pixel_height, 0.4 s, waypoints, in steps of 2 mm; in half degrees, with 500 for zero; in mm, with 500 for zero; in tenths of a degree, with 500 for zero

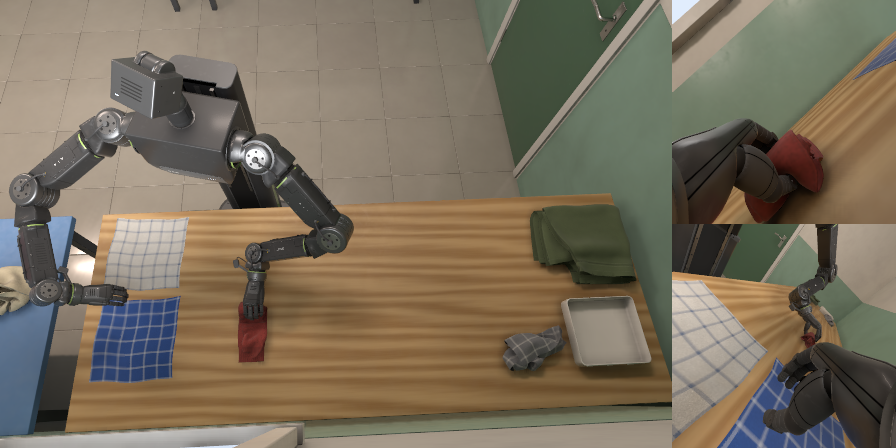R -694 1343 310, 14 99 2, 98 -14 14, 35, tips 12 16 105, 18 63 105, 3 63 105, -11 64 102, -23 65 92. L -280 1419 268, -5 83 -56, 8 56 82, 12, tips 13 -29 103, 18 -54 105, 3 -53 105, -11 -51 103, -23 -51 92. Base. Camera 2217, 0 92 38, 100 0 0

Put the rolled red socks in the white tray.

R116294437t500500500i500500500m500500500r500500500l500500500 L250313401508499500488t500493498i500505499m500502499r501502499l501501500 B500500500
